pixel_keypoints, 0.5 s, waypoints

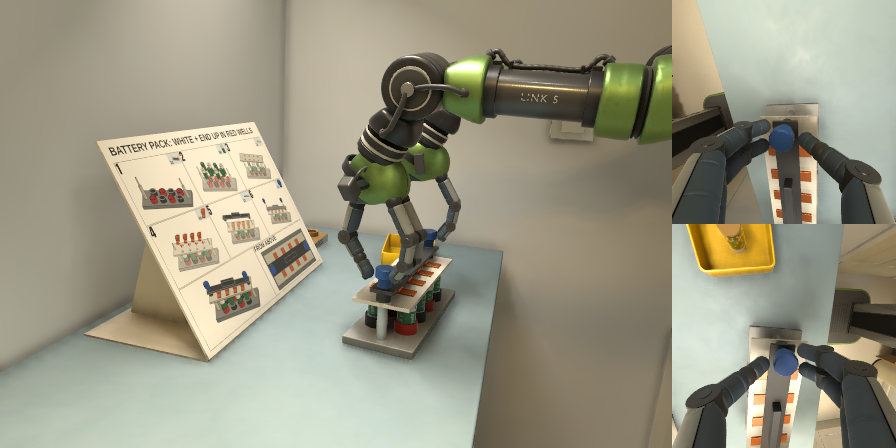R 152 11 908, 13 97 22, 97 -8 -23, 30, tips 0 -24 145, 12 23 147, -12 23 147. L 62 57 718, 10 98 15, -82 -1 57, 31, tips 0 25 146, 12 -23 147, -12 -23 146. Base. Camera 348, 4 -97 -25

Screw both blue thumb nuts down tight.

R585400510581508506600509496t500503500i500491500m500489500 L543426509541562495553565506t500494499i500511499m500509500 B500500500
